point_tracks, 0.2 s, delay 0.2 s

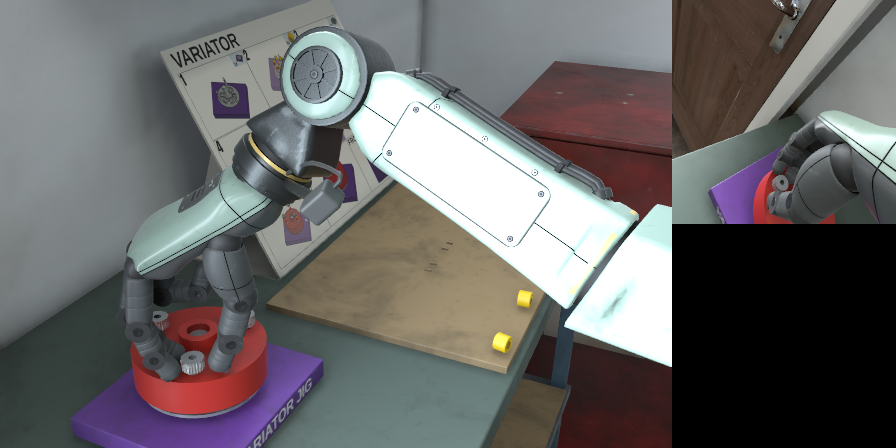R -119 109 665, 1 90 43, -100 0 0, 21, tips 19 36 149, 31 76 150, 8 76 150, -14 48 79. Camera 1278, 0 -90 -43
0: (181.1, 224.1, 0.614)
1: (217.9, 352.4, 0.665)
2: (169.5, 352.6, 0.666)
3: (0.019, 0.036, 0.149)
4: (0.031, 0.076, 0.150)
5: (0.008, 0.076, 0.150)
6: (-0.014, 0.048, 0.079)

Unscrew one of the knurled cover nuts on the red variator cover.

0: (179.1, 225.1, 0.612)
1: (205.6, 357.8, 0.658)
2: (178.4, 348.5, 0.670)
3: (0.020, 0.043, 0.149)
4: (0.031, 0.069, 0.150)
5: (0.008, 0.069, 0.150)
6: (-0.014, 0.049, 0.079)
